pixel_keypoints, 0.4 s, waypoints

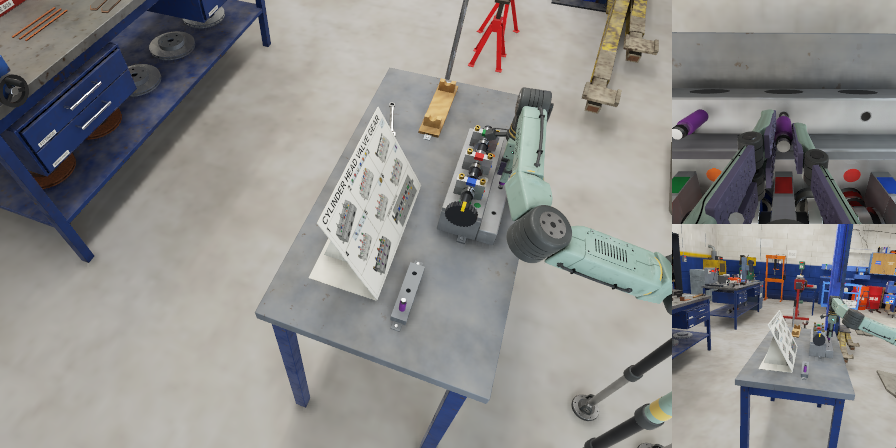R 474 -139 1336, 2 60 80, -37 74 -55, 15. Base. Camera 1107, -3 -60 -80

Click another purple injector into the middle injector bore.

R677388517665429514664439518 B500501500
